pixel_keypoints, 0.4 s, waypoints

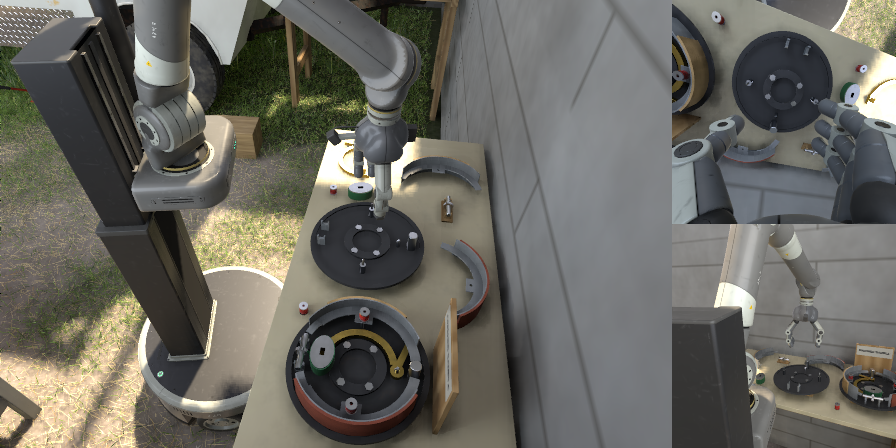R 84 -79 901, -1 65 76, -7 -76 65, 97, tips 0 -66 176, 30 53 178, 0 53 178, -30 53 178. Base. Camera 827, 0 -69 -73

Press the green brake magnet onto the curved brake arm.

R536375610535456617530415588t500516500i500488500m500488500r500488500 B499500500
